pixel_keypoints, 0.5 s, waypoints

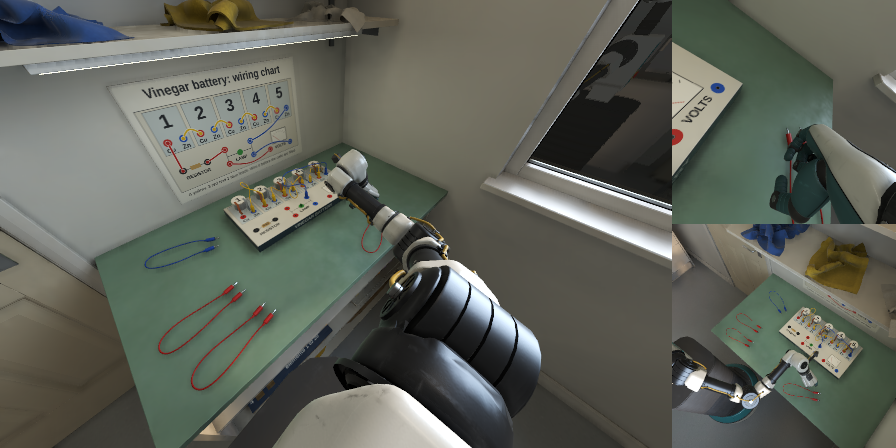R 88 -63 854, -19 76 62, 80 -25 55, 12, tips 17 28 106, 18 66 107, 7 44 74, -10 40 66, -22 39 59. Base. Head -50 45. Camera 1483, 1 -70 -72

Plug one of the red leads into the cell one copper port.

R539446461527474509538474492t500500500i500500500m500500500r500500500l500500500 B500500500
